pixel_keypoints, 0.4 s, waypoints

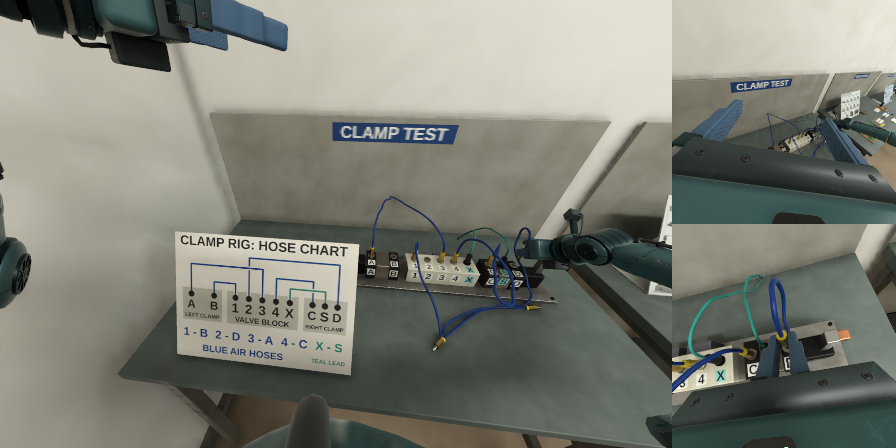R 542 83 642, 9 18 98, 99 6 -10, 13. L -103 -204 244, 66 -28 70, 74 42 -53, 110. Base. Camera 578, 0 -81 -58

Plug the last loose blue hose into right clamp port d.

R719545519679548515687548517 L247146500 B500500500
